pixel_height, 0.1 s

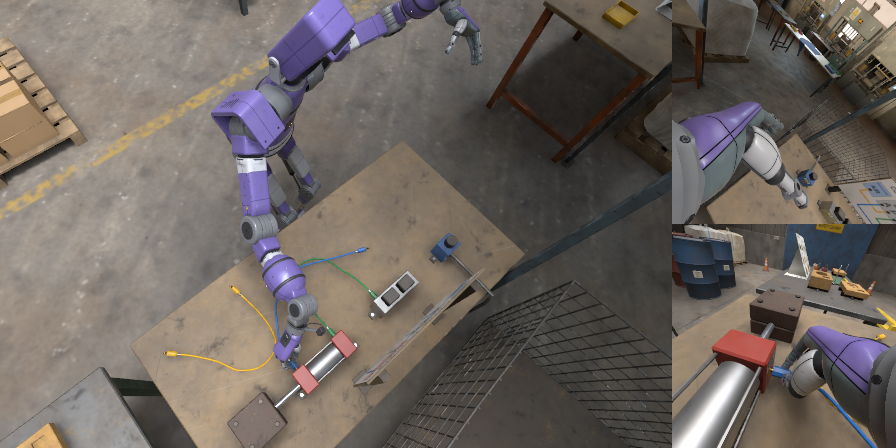R -45 1352 102, 25 91 -32, -77 -1 -64, 0, tips 9 48 119, 14 70 126, 7 45 62, -10 43 56. L 453 889 966, -8 45 -89, -94 -33 -8, 96, tips 15 12 123, 21 -106 124, 4 -106 125, -13 -107 122. Base. Camera 1404, 6 92 40, 100 -6 0

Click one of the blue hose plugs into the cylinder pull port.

R298361049500497498500t511531478i513444467m500500500r500500500 L464055514500500500500 B500500500
